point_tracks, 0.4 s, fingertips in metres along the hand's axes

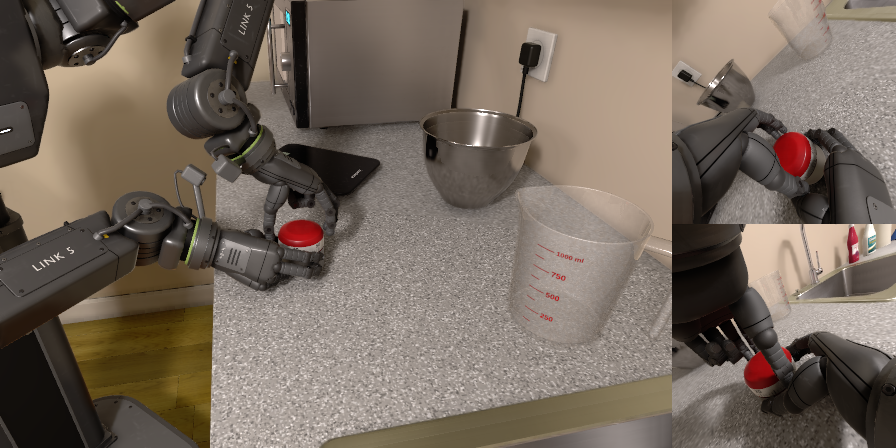R -52 38 642, 59 5 81, 74 36 -56, 55, tips 12 5 105, 20 73 106, 5 73 105, -9 36 47, -19 35 42. L -49 9 632, 0 86 51, -95 16 -26, 68, tips 12 1 105, 20 -80 105, 5 -80 105, -8 -34 56, -18 -33 50. Camera 1299, 0 -86 -51
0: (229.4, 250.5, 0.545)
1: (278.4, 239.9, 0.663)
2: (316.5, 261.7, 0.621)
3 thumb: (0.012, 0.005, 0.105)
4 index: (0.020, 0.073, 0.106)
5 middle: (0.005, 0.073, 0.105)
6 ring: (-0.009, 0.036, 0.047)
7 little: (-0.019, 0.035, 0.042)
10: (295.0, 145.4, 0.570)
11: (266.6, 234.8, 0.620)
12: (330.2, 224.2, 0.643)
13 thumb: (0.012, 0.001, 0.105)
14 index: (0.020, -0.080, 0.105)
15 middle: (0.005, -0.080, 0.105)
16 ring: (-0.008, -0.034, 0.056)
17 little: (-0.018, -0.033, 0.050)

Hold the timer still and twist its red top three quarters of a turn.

0: (229.3, 250.5, 0.546)
1: (281.8, 241.9, 0.660)
2: (312.5, 259.3, 0.626)
3 thumb: (0.014, 0.043, 0.096)
4 index: (0.018, 0.054, 0.104)
5 middle: (0.005, 0.054, 0.101)
7 little: (-0.018, 0.035, 0.042)
10: (294.9, 147.1, 0.572)
11: (269.3, 235.7, 0.622)
12: (327.6, 226.0, 0.644)
13 thumb: (0.012, -0.004, 0.105)
14 index: (0.020, -0.074, 0.105)
15 middle: (0.005, -0.074, 0.105)
16 ring: (-0.009, -0.034, 0.056)
